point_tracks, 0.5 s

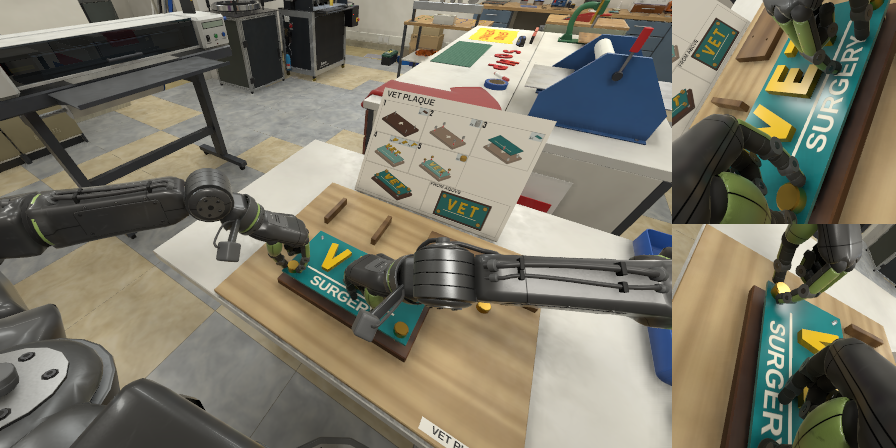R 49 147 505, 0 71 70, -61 -56 57, 19, tips 15 23 124, 15 71 125, 6 44 75, -10 40 66, -21 39 60. L -89 84 566, 0 71 70, -96 20 -21, 4, tips 5 -32 125, 27 -57 125, 7 -44 70, -10 -42 63, -22 -41 56. Base. Camera 529, 0 -72 -70
0: (366.6, 263.1, 0.420)
1: (368.6, 310.6, 0.494)
2: (354.5, 295.1, 0.516)
3: (0.015, 0.023, 0.124)
4: (0.015, 0.071, 0.125)
5: (0.006, 0.044, 0.075)
6: (-0.010, 0.040, 0.066)
7: (-0.021, 0.039, 0.060)
10: (284.6, 222.0, 0.482)
11: (286.1, 264.9, 0.563)
12: (297.6, 262.2, 0.568)
13: (0.005, -0.032, 0.125)
14: (0.027, -0.057, 0.125)
15: (0.007, -0.044, 0.070)
16: (-0.010, -0.042, 0.063)
17: (-0.022, -0.041, 0.056)
base: (0.000, 0.000, 0.000)

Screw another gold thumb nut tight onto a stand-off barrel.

0: (367.0, 269.6, 0.430)
1: (368.7, 315.2, 0.503)
2: (355.1, 299.9, 0.525)
3: (0.017, 0.024, 0.125)
4: (0.015, 0.072, 0.126)
6: (-0.010, 0.040, 0.067)
10: (285.3, 221.6, 0.483)
11: (284.8, 265.0, 0.564)
12: (300.1, 261.4, 0.570)
13: (0.008, -0.026, 0.124)
14: (0.023, -0.065, 0.125)
15: (0.007, -0.044, 0.069)
17: (-0.021, -0.041, 0.055)
